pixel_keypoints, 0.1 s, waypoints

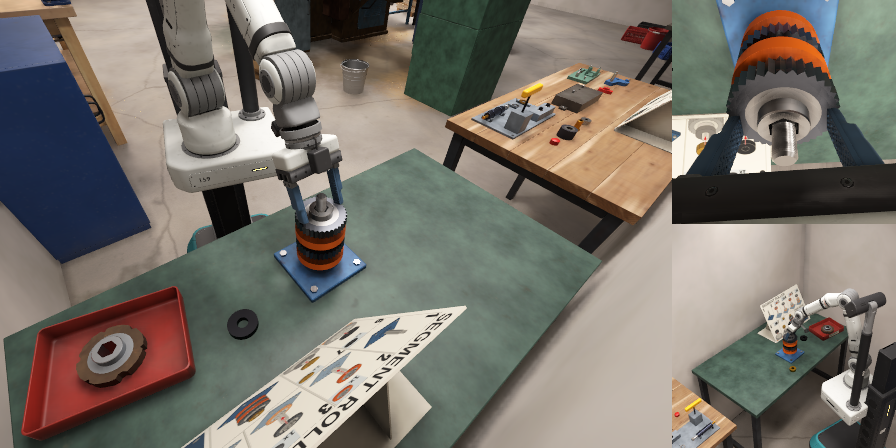R -29 -32 589, 20 86 47, 75 -45 49, 74. Camera 569, 5 -70 -71

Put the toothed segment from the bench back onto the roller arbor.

R467370480462482478503449486
